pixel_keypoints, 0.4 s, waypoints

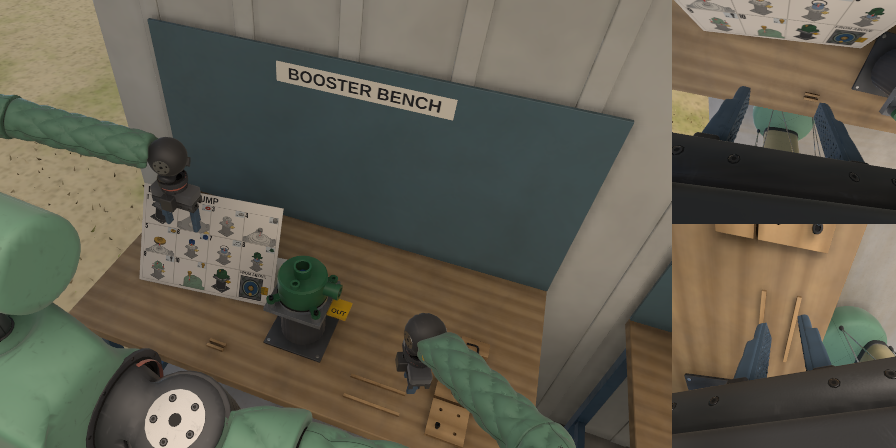R 176 374 1233, -5 69 72, 4 72 -69, 30. L -388 -4 1320, -4 71 70, 94 27 -22, 68. Base. Camera 1997, 4 -71 -70

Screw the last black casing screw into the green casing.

R603728504585755498602776508 L339443500 B500500500
